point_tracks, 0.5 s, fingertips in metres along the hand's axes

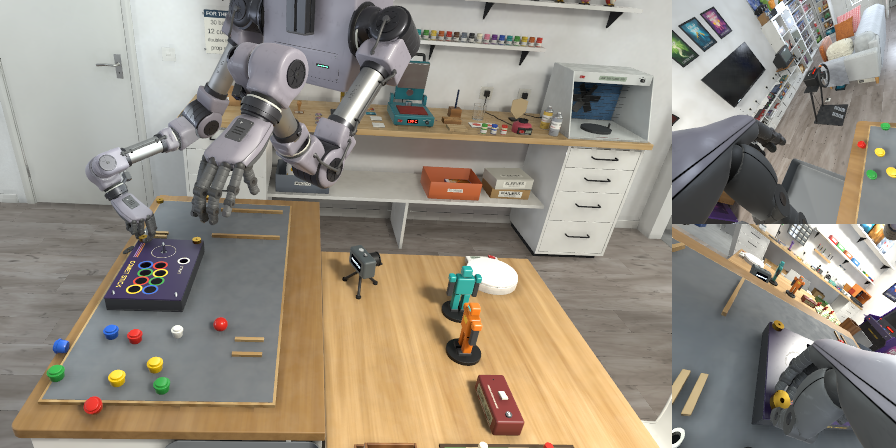R -573 37 1448, -8 87 49, 93 24 -28, 16, tips 13 31 123, 22 63 125, 5 61 124, -11 40 61, -27 38 56. L -175 -40 792, -7 87 49, 58 -36 73, 96, tips 15 12 123, 26 -105 124, 5 -106 125, -16 -106 122, -40 -102 103. Base. Camera 1723, 7 -87 -48
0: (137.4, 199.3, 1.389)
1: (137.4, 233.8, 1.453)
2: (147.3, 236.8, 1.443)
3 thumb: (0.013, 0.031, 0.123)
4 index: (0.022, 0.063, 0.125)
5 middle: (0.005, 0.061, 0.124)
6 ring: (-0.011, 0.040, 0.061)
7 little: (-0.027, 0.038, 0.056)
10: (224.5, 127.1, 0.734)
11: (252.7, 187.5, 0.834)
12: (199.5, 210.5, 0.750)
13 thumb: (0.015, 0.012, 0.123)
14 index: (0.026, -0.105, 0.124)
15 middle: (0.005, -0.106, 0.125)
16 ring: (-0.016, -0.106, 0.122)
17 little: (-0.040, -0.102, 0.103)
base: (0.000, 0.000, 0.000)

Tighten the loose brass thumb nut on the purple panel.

0: (137.8, 199.0, 1.390)
1: (143.5, 233.3, 1.458)
2: (142.1, 237.2, 1.438)
3 thumb: (0.017, 0.039, 0.122)
4 index: (0.022, 0.057, 0.123)
5 middle: (0.005, 0.059, 0.124)
6 ring: (-0.011, 0.041, 0.057)
7 little: (-0.027, 0.039, 0.052)
